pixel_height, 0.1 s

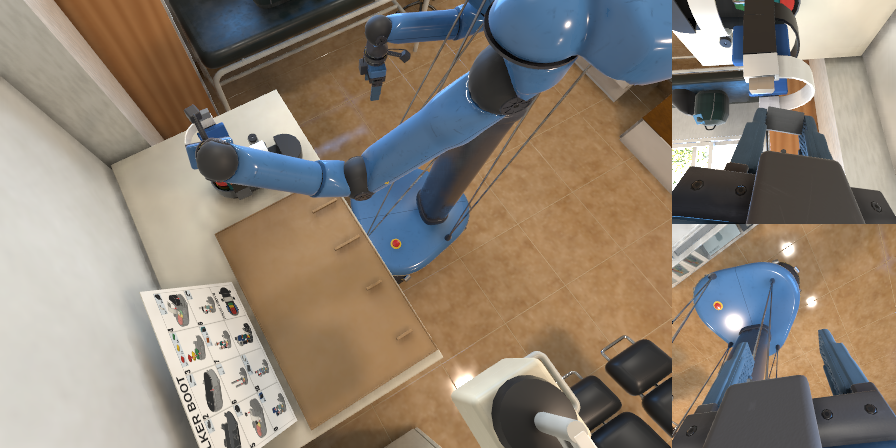R 107 1018 840, 0 100 0, -18 0 98, 72. L -312 789 479, -38 72 57, -91 -20 -36, 37. Base. Camera 1121, -1 94 34, 100 1 0

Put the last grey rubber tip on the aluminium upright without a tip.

R371086103500500500500 L210137331519490488463 B500500500
